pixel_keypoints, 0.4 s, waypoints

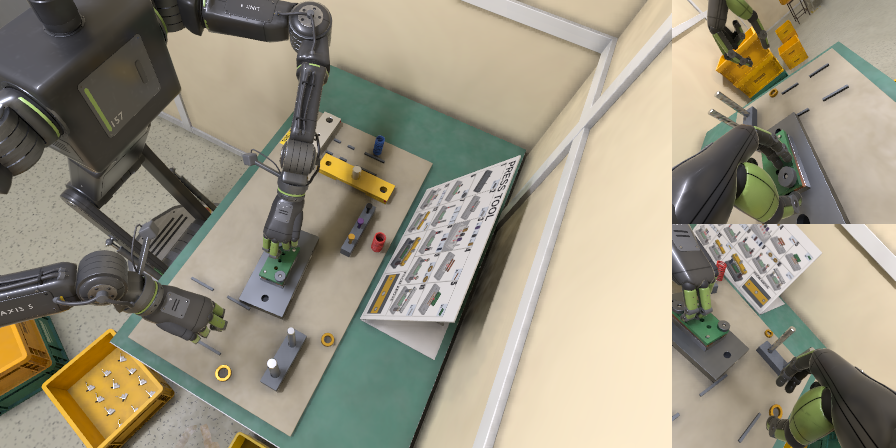R -258 181 797, -7 46 88, 97 22 -4, 37, tips 15 20 125, 24 73 126, 6 72 125, -10 40 66, -21 39 60. L -134 38 972, -6 46 89, 29 -84 46, 38, tips 15 -20 124, 24 -73 125, 6 -73 125, -10 -40 66, -21 -39 60. Base. Camera 972, 7 -46 -88

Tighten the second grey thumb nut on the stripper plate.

R351611502352634501380644501t500499500i500501500m500500500r500500500l500500500 L439487501441505502444542500t500501500i500500500m500499499r500500499l500500500 B500500500
